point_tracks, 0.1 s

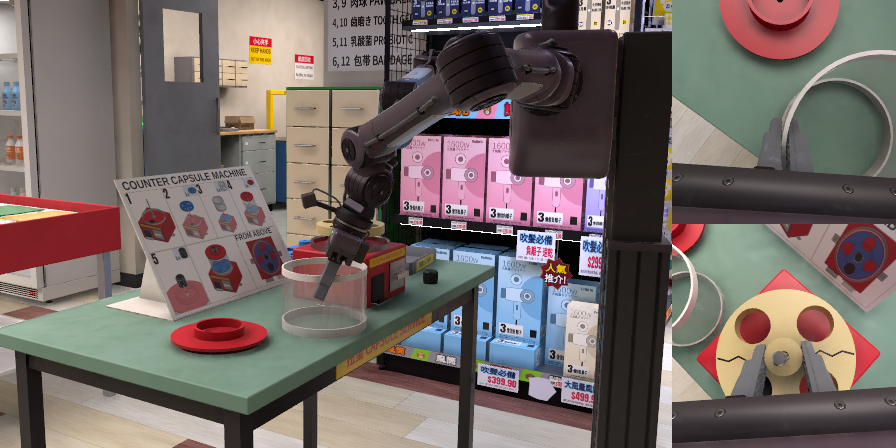R 32 -18 1622, -48 88 0, -28 -16 95, 33. L -27 121 1334, -40 90 15, 0 -16 99, 4. Base. Camera 420, 1 -99 -16
0: (376.2, 166.0, 1.622)
1: (353.5, 216.5, 1.597)
2: (346.2, 212.9, 1.647)
10: (347.2, 229.9, 1.316)
11: (320.0, 289.1, 1.346)
12: (319.8, 292.5, 1.322)
base: (0.000, 0.000, 0.000)

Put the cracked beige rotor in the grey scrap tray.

0: (376.3, 147.7, 1.615)
1: (352.8, 198.0, 1.595)
2: (346.9, 195.5, 1.635)
10: (347.4, 230.3, 1.316)
11: (320.2, 289.7, 1.344)
12: (320.0, 292.5, 1.324)
